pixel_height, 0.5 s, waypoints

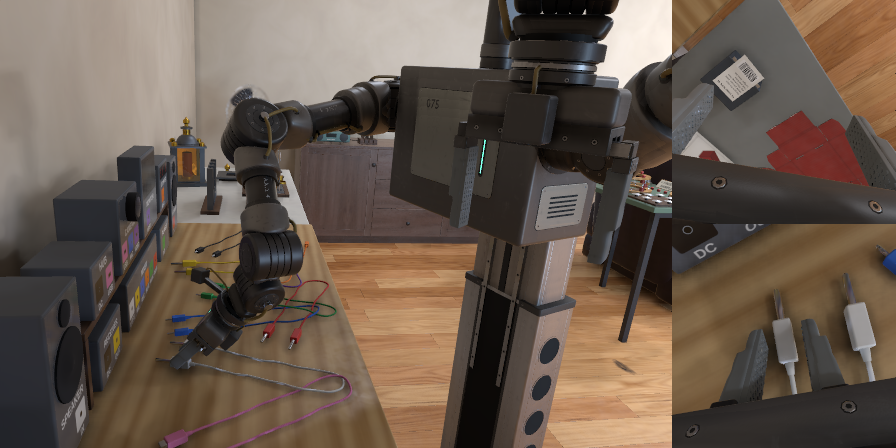R -246 510 796, -66 74 8, 12 0 99, 30. L 171 120 412, 0 100 0, 77 0 -64, 110. Base. Camera 534, 2 29 96, 100 -6 0

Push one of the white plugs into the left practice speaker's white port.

R182357017500500500470 L524228413 B500500500
